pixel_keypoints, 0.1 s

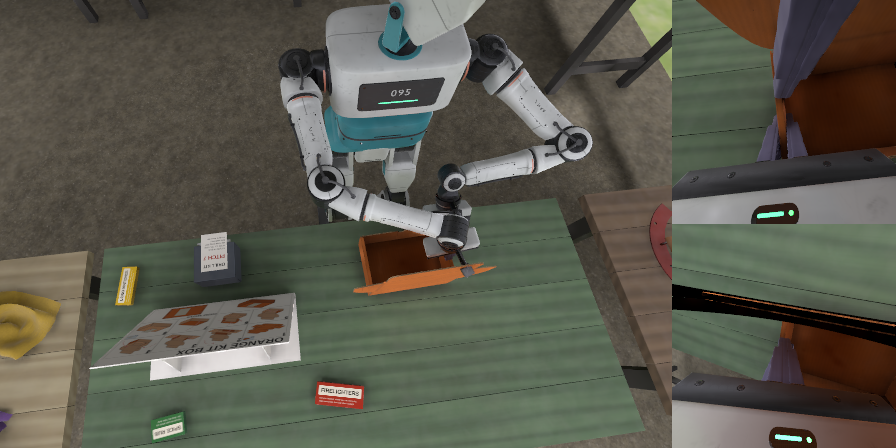R 327 91 999, 26 30 92, -95 24 19, 0. L 329 83 1074, 7 80 59, -99 14 -7, 10. Base. Camera 1053, 1 -35 -94

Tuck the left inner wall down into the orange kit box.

R608535525611548522601551523 L607493501599539502607538501 B500500500
